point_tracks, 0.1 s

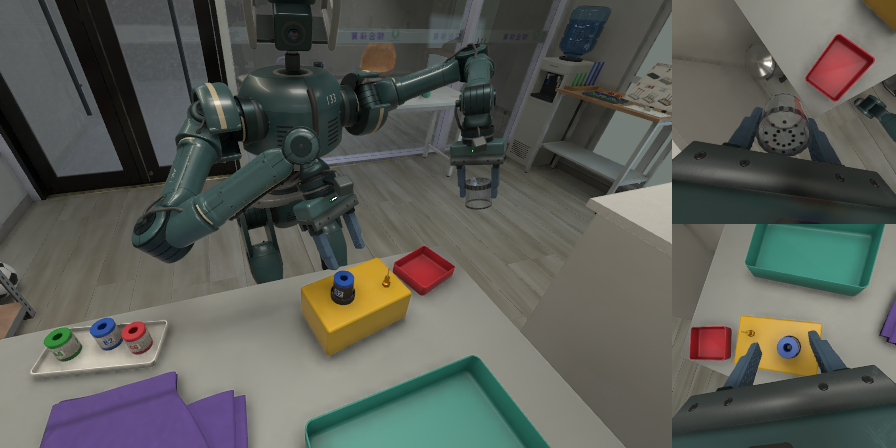R 18 53 589, 36 89 28, -66 46 -60, 66. L 341 -77 757, 19 90 39, -82 -7 56, 59. Base. Camera 615, 4 -80 -60
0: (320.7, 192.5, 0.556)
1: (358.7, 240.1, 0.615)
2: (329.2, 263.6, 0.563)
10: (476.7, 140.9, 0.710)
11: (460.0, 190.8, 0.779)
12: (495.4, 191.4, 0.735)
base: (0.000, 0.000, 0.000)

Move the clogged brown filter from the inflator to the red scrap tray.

0: (327.7, 202.3, 0.567)
1: (360.2, 250.0, 0.629)
2: (330.3, 272.0, 0.578)
10: (488.0, 137.0, 0.734)
11: (475.3, 186.3, 0.797)
12: (505.3, 185.1, 0.761)
